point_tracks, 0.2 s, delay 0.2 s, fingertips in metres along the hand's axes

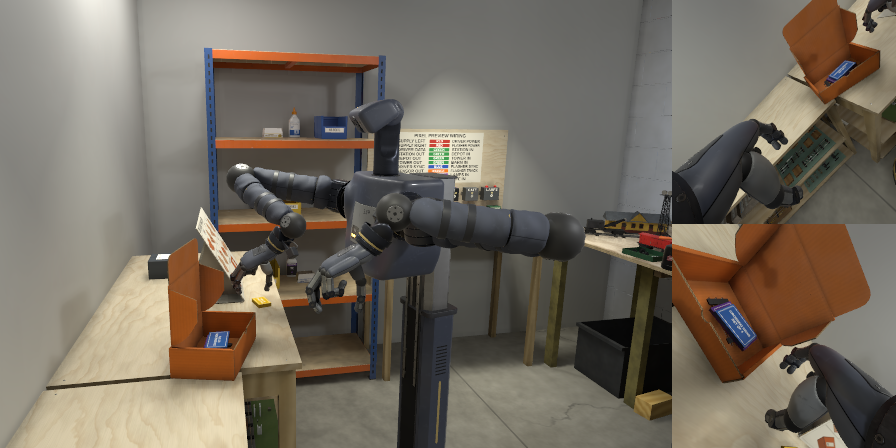R -239 184 1435, -12 88 47, -96 2 -28, 63, tips 15 8 124, 24 86 125, 6 86 125, -10 40 66, -22 39 60. L 5 164 1004, -1 98 20, 100 2 0, 65, tips 15 -7 124, 23 -87 125, 6 -87 125, -10 -40 66, -21 -39 59. Base. Camera 607, 1 -98 -20
0: (253.9, 251.5, 1.379)
1: (266.5, 286.2, 1.446)
2: (237.3, 287.7, 1.423)
3 thumb: (0.015, 0.008, 0.124)
4 index: (0.024, 0.086, 0.125)
5 middle: (0.006, 0.086, 0.125)
6 ring: (-0.010, 0.040, 0.066)
7 little: (-0.022, 0.039, 0.060)
10: (338.5, 246.5, 0.981)
11: (358.5, 304.8, 1.004)
12: (316.5, 304.1, 1.004)
13 thumb: (0.015, -0.007, 0.124)
14 index: (0.023, -0.087, 0.125)
15 middle: (0.006, -0.087, 0.125)
16 ring: (-0.010, -0.040, 0.066)
17 little: (-0.021, -0.039, 0.059)
base: (0.000, 0.000, 0.000)

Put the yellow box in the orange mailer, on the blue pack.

0: (236.1, 241.5, 1.478)
1: (249.8, 277.8, 1.527)
2: (222.2, 280.3, 1.497)
3 thumb: (0.015, 0.007, 0.124)
6 ring: (-0.010, 0.040, 0.065)
7 little: (-0.021, 0.039, 0.060)
10: (338.9, 246.8, 0.980)
11: (359.0, 305.1, 1.003)
12: (316.8, 304.5, 1.003)
16 ring: (-0.010, -0.041, 0.066)
